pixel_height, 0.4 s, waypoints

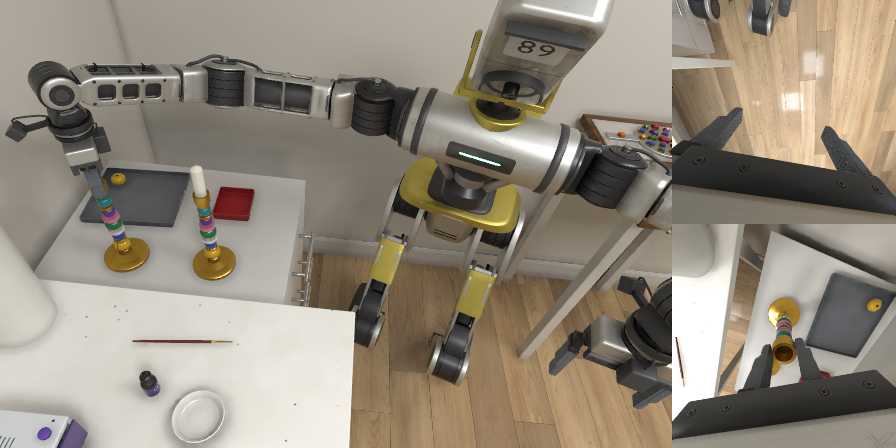R -411 600 627, 0 100 0, -47 0 88, 31. L 438 601 269, 0 100 0, 92 0 -38, 110. Base. Camera 819, 6 73 68, 100 -8 0

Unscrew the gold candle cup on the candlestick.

R097183221501568500511 L596381218 B500500500
